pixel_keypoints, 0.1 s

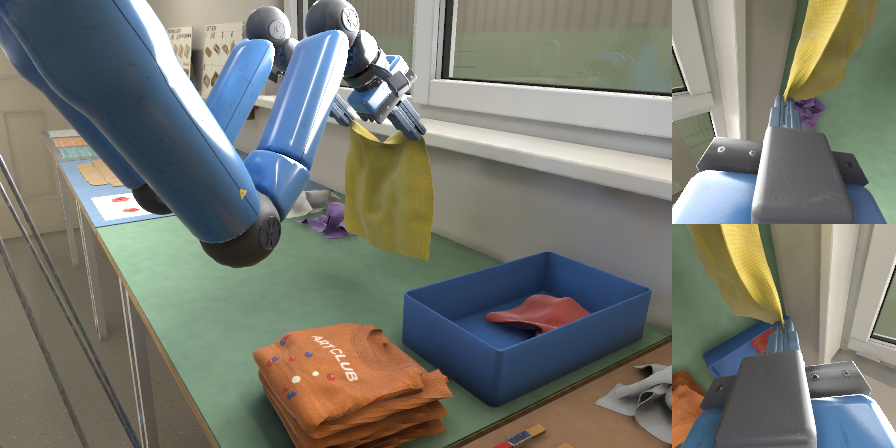R 128 -153 874, 60 55 58, 60 -79 14, 3. L 17 -206 1038, 59 56 58, -60 79 -14, 3. Base. Camera 1209, 0 -95 -32

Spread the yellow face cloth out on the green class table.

R536282500571369500581349501 L469274500505345501510336500 B500500500
